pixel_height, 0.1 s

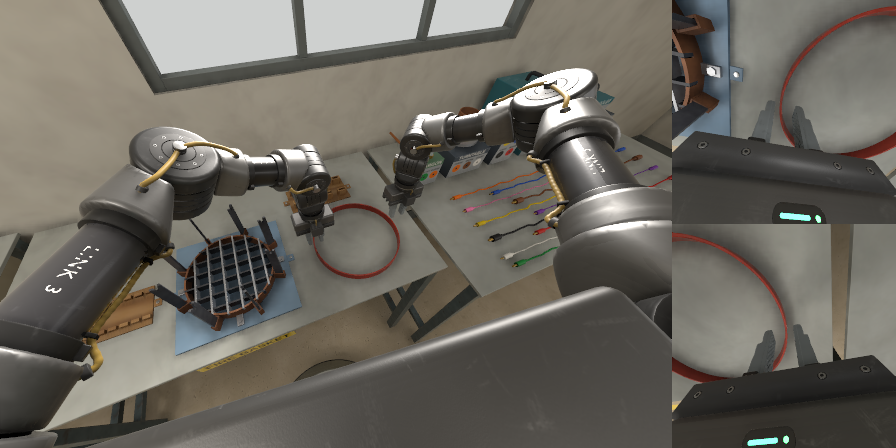R 204 609 510, 0 100 -1, 93 0 37, 27. L -64 609 401, 0 100 0, 93 0 37, 26. Base. Head -15 53. Camera 694, 0 80 60, 100 0 0

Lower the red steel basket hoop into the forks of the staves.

R395214071501500500500 L315240072 B500500500
